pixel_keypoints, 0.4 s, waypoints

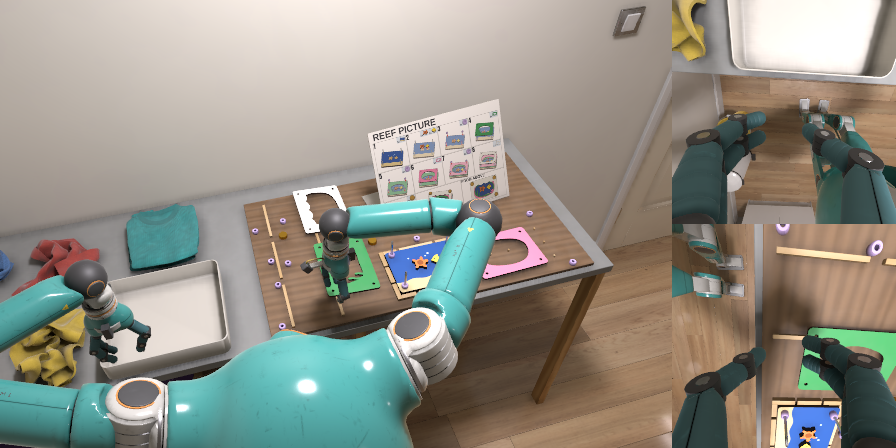R 1 161 1348, 1 68 73, -37 -68 63, 38, tips 0 -28 146, 12 27 147, -12 27 146. L -443 265 1156, 4 70 71, 96 -21 16, 38, tips 0 28 145, 12 -27 147, -12 -27 147. Base. Camera 1174, -4 -71 -71

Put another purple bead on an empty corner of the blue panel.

R441594499453651498438625497t500500500i500500500m500500500 L272637501305681501277692501t500500500i500500499m500500499 B500500500
